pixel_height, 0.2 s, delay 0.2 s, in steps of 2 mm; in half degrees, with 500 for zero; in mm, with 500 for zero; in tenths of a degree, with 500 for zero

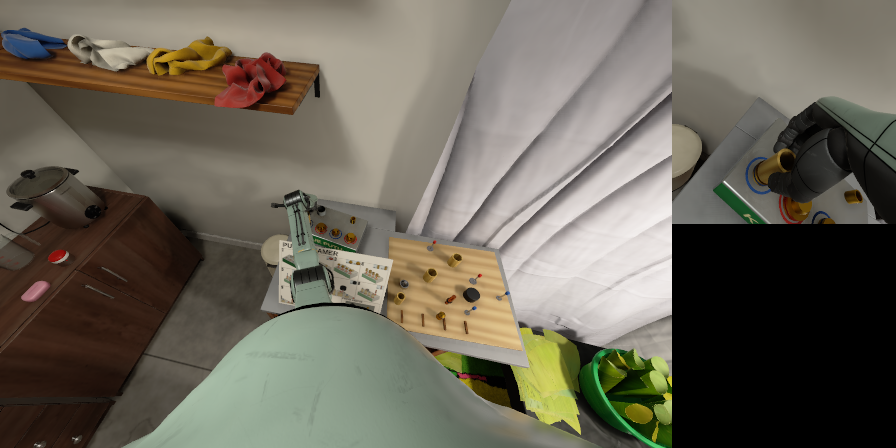R -125 843 678, 0 100 -1, 20 1 98, 26, tips 19 32 149, 31 77 150, 8 78 150, -13 52 68. Base. Camera 1767, 2 80 60, 100 -2 0

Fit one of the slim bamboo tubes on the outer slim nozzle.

R305214461500500500485t500515496i499494498m500492497r500500500
